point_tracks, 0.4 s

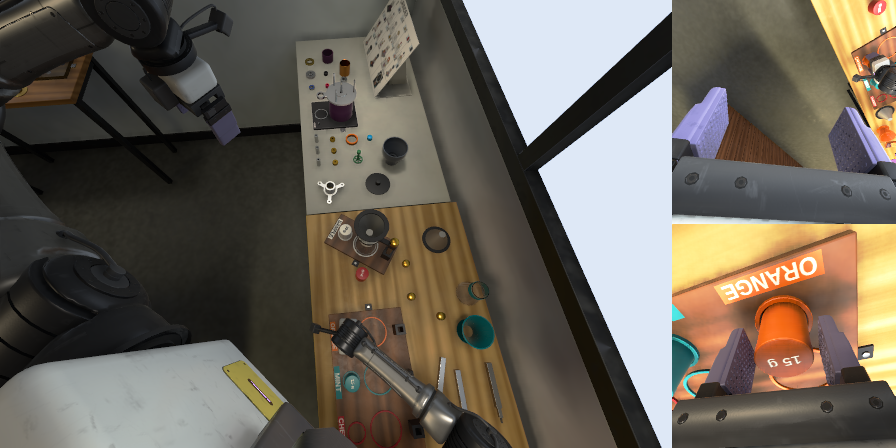R 36 358 838, 0 37 93, 3 -93 37, 58. L -216 -180 435, 0 36 93, 77 60 -23, 94. Base. Head 40 69. Camera 962, 0 -36 -93
0: (347.8, 335.5, 0.726)
1: (346.1, 347.6, 0.824)
2: (346.4, 321.1, 0.852)
10: (161.1, 43.4, 0.323)
11: (228.7, 133.2, 0.421)
12: (184.2, 99.0, 0.448)
base: (0.000, 0.000, 0.000)
head: (0.697, 1.200)

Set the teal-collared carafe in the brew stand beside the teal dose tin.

0: (357.9, 332.7, 0.695)
1: (355.9, 350.3, 0.788)
2: (355.0, 313.5, 0.826)
